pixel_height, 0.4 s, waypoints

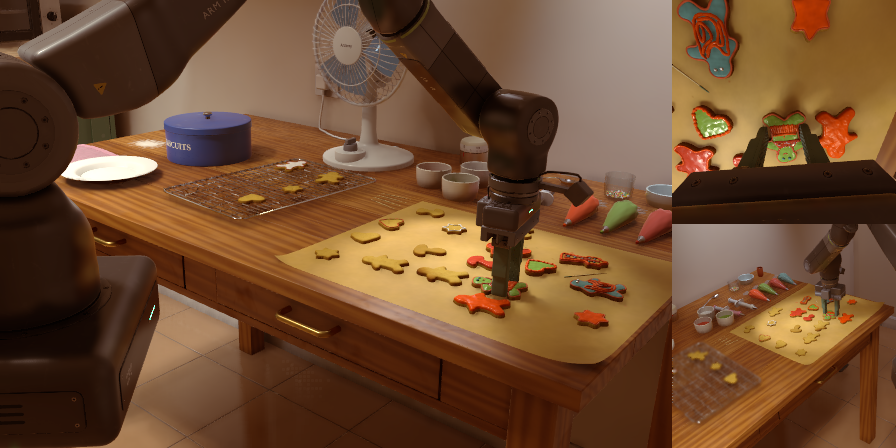R 239 414 934, 0 100 1, -51 1 -86, 41. Camera 428, 0 33 94, 100 -1 0

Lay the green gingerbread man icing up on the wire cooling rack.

R501257045499499500499
